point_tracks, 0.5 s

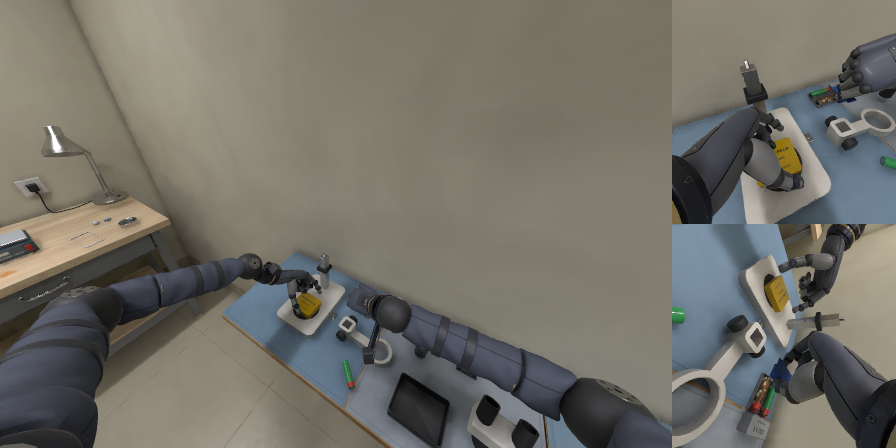R 90 259 682, 31 45 84, -82 -31 47, 9, tips 15 31 124, 15 65 125, 7 45 63, -10 42 56, -22 42 51. L -87 243 721, 42 89 19, -61 43 -66, 55, tips 15 1 125, 16 -94 126, 6 -43 74, -10 -40 66, -22 -39 59. Camera 675, 0 -84 -55
0: (355.5, 301.8, 0.582)
1: (369.0, 310.5, 0.675)
2: (360.5, 305.8, 0.689)
3: (0.015, 0.031, 0.124)
4: (0.015, 0.065, 0.125)
5: (0.007, 0.045, 0.063)
6: (-0.010, 0.042, 0.056)
7: (-0.022, 0.042, 0.051)
10: (290.9, 266.8, 0.698)
11: (299.8, 306.3, 0.696)
12: (315.9, 291.0, 0.745)
13: (0.015, 0.001, 0.125)
14: (0.016, -0.094, 0.126)
15: (0.006, -0.043, 0.074)
16: (-0.010, -0.040, 0.066)
17: (-0.022, -0.039, 0.059)

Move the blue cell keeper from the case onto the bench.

0: (317.9, 335.8, 0.520)
1: (337.3, 339.3, 0.615)
2: (331.4, 335.3, 0.625)
3: (0.016, 0.046, 0.119)
4: (0.017, 0.050, 0.121)
5: (0.007, 0.044, 0.063)
10: (290.8, 266.7, 0.698)
11: (299.8, 306.2, 0.697)
12: (315.8, 291.0, 0.746)
17: (-0.021, -0.039, 0.059)
